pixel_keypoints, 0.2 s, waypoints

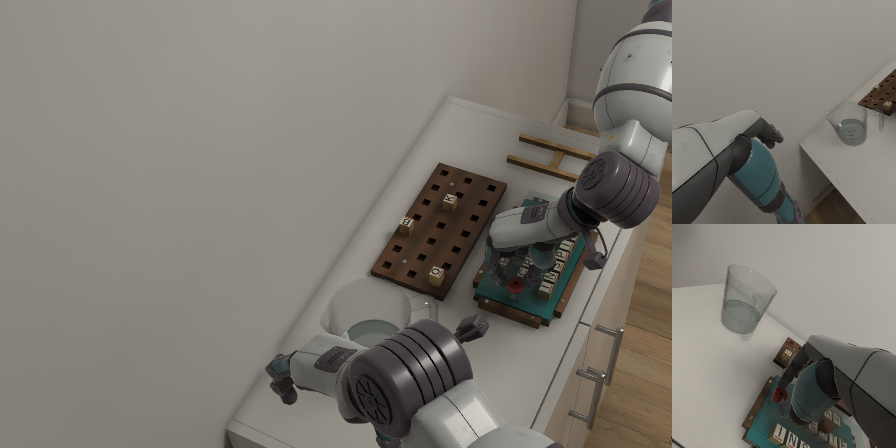R 276 83 1451, 7 65 76, -91 -26 31, 5, tips 15 40 153, 28 76 155, 9 55 87. L 10 215 1055, 9 66 75, 76 44 -48, 119, tips 22 14 152, 30 -130 154, 6 -130 154. Camera 1242, -9 -65 -75

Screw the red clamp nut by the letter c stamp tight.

R685504499687583499668575500t506495500i495505500m500500500 L497697499557837499462737499
